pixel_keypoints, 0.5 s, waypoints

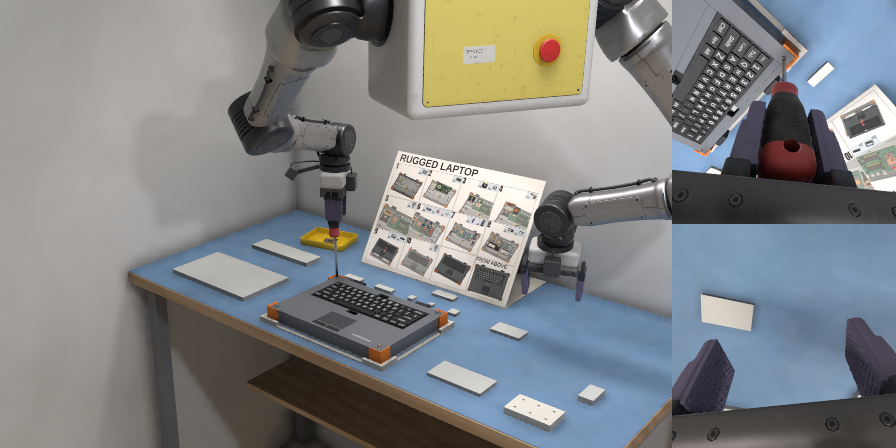R 438 130 1692, 7 87 49, 94 11 -32, 94. L -1 -26 1908, 1 94 34, 19 -33 92, 31. Base. Camera 829, -1 -94 -34

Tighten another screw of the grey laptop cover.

R717518500685589500742600500 L499407500509481491490484510 B500500500
